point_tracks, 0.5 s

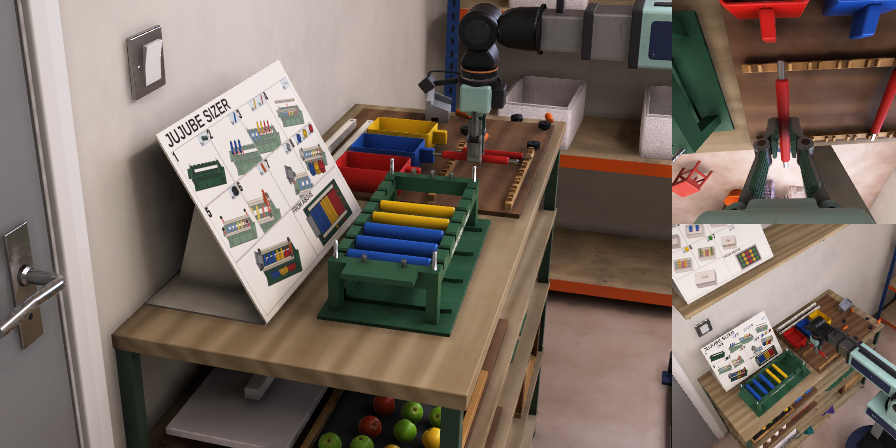R 251 -129 1729, 2 90 44, 31 -42 85, 13. Base. Camera 1526, -1 -91 -41
0: (477.5, 87.2, 1.677)
1: (472.9, 154.6, 1.716)
2: (476.4, 148.1, 1.743)
base: (0.000, 0.000, 0.000)

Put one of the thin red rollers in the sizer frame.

0: (448.6, 77.9, 1.546)
1: (450.9, 136.8, 1.628)
2: (453.1, 128.8, 1.641)
